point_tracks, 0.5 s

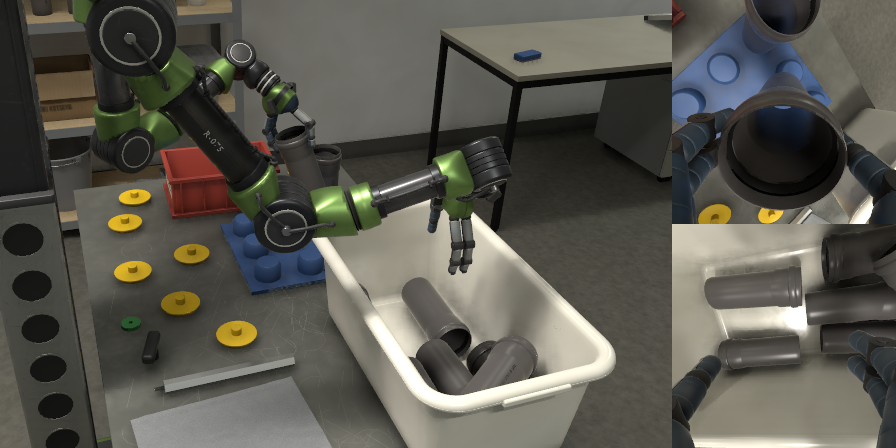R 208 41 1441, -9 81 58, 29 58 -76, 108, tips 0 -63 145, 12 62 147, -12 62 147. L -98 -193 1820, 29 83 47, 86 -1 -51, 75, tips 0 46 145, 12 -47 147, -12 -47 147. Base. Camera 1038, 4 -86 -50
0: (455.5, 192.0, 1.371)
1: (431.3, 225.0, 1.490)
2: (458.0, 265.5, 1.392)
3: (0.000, -0.063, 0.145)
4: (0.012, 0.062, 0.147)
5: (-0.012, 0.062, 0.147)
10: (277.8, 97.0, 1.764)
11: (310.9, 141.2, 1.796)
12: (277.9, 143.8, 1.844)
13: (0.000, 0.046, 0.145)
14: (0.012, -0.047, 0.147)
15: (-0.012, -0.047, 0.147)
base: (0.000, 0.000, 0.000)

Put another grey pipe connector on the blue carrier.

0: (466.3, 240.7, 1.351)
1: (446.9, 287.4, 1.449)
2: (495.9, 311.0, 1.350)
4: (0.012, 0.061, 0.146)
5: (-0.012, 0.061, 0.146)
10: (284.8, 97.8, 1.841)
11: (299.4, 146.0, 1.890)
12: (270.1, 140.1, 1.914)
13: (0.000, 0.017, 0.140)
14: (0.012, -0.021, 0.144)
15: (-0.012, -0.022, 0.144)
